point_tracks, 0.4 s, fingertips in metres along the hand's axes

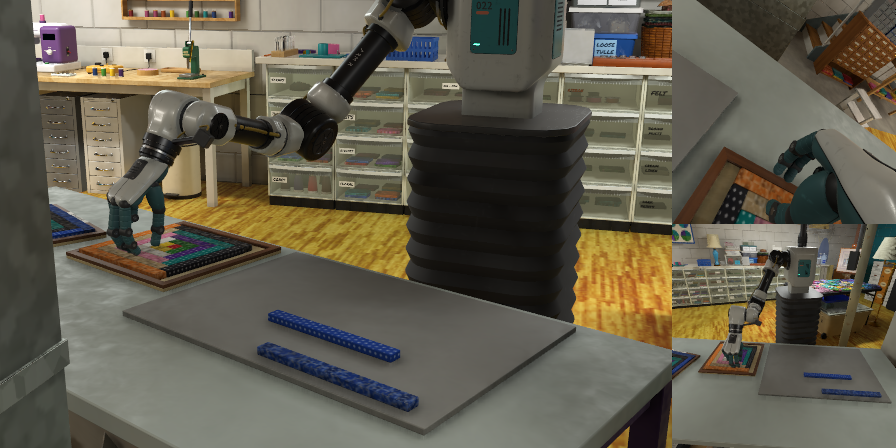R -320 30 1419, 7 94 33, -71 28 -65, 27, tips 15 26 125, 24 68 126, 6 68 126, -10 42 63, -21 38 57. Base. Camera 1316, 0 -96 -27
0: (132.1, 171.8, 1.380)
1: (154.6, 237.2, 1.434)
2: (130.5, 245.4, 1.404)
3 thumb: (0.015, 0.026, 0.125)
4 index: (0.024, 0.068, 0.126)
5 middle: (0.006, 0.068, 0.126)
6 ring: (-0.010, 0.042, 0.063)
7 little: (-0.021, 0.038, 0.057)
base: (0.000, 0.000, 0.000)

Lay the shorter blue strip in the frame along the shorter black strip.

0: (179.5, 178.8, 1.338)
1: (196.4, 249.0, 1.385)
2: (170.1, 254.5, 1.357)
6 ring: (-0.010, 0.041, 0.064)
7 little: (-0.021, 0.039, 0.058)
